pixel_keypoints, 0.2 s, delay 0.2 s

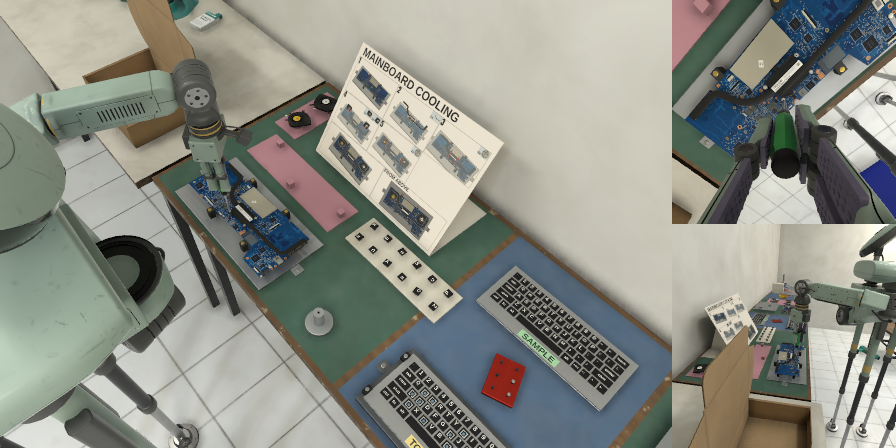R -247 -97 1091, 0 59 81, -6 81 -59, 20. Base. Camera 974, 0 -59 -81

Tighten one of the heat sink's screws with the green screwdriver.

R373370501381428493388434508 B500500500
